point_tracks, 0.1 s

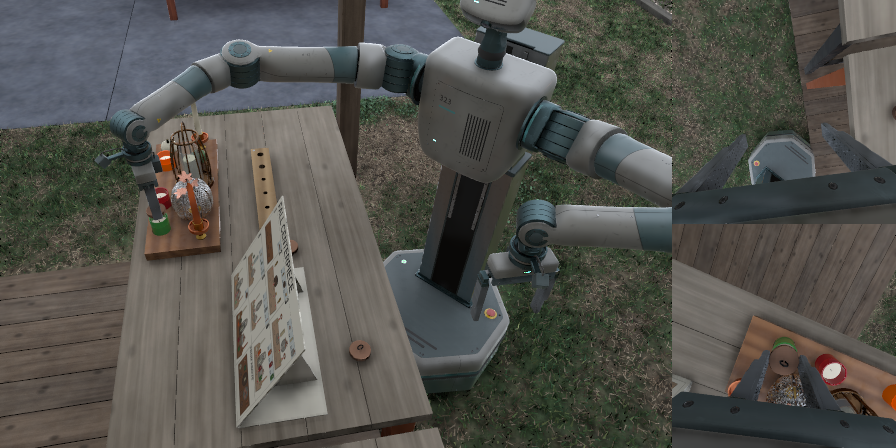R -491 -43 1408, -1 72 70, -43 -63 65, 49. L 372 188 1135, 0 73 69, -99 10 -11, 128. Base. Camera 1065, 2 -72 -70
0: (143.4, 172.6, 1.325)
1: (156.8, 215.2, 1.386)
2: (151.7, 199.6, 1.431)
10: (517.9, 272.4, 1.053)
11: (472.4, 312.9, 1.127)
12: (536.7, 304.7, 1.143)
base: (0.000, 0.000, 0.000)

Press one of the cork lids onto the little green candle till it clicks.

0: (144.3, 175.8, 1.334)
1: (157.1, 216.9, 1.398)
2: (152.8, 203.5, 1.437)
10: (518.1, 272.2, 1.053)
11: (472.7, 312.6, 1.128)
12: (537.0, 304.3, 1.143)
